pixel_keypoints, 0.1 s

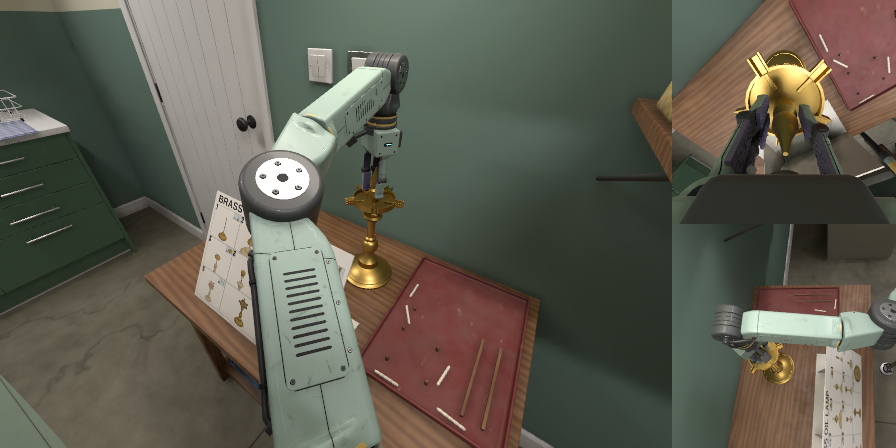R 95 -91 671, 0 81 59, 30 57 -77, 38. Base. Camera 614, 0 -81 -59

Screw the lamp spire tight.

R542371500533435500544452501 B500500500
